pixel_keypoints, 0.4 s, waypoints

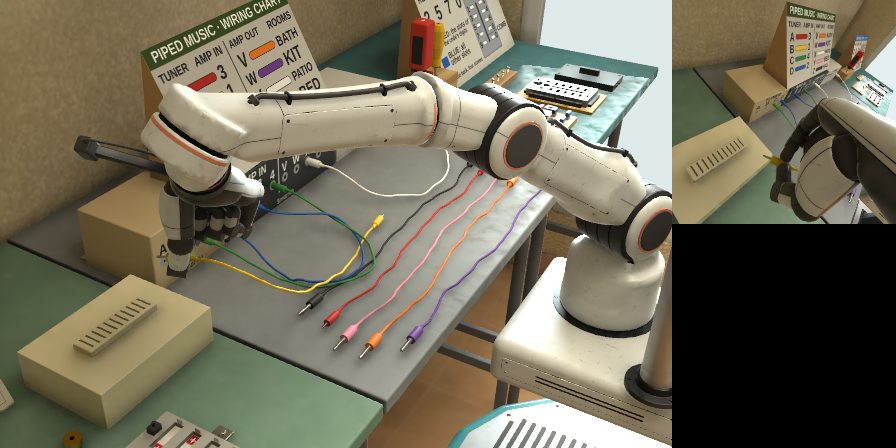R -193 50 1070, -20 83 53, 13 -51 85, 0, tips 24 53 154, 26 78 156, 9 64 89, -15 61 80, -31 59 72. Base. Camera 800, 0 -85 -52

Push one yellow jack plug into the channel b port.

R400454618390559621398544620t501511495i502488494m500500500r500500500l501500500 B500500500
